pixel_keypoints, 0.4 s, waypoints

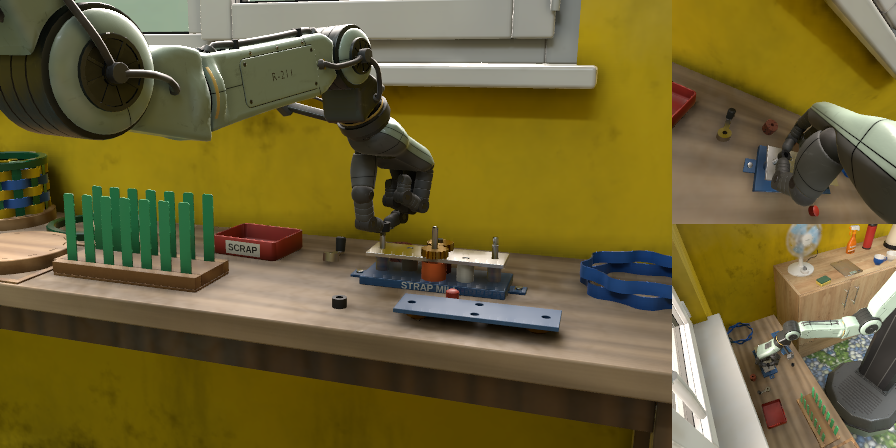R 68 11 996, 0 97 23, 67 -17 72, 4, tips 22 39 129, 24 70 131, 8 54 76, -13 52 67. Camera 304, 0 -97 -23

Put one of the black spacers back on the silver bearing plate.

R549401504543535506553530502t501504498i501496498m500500501r500500500
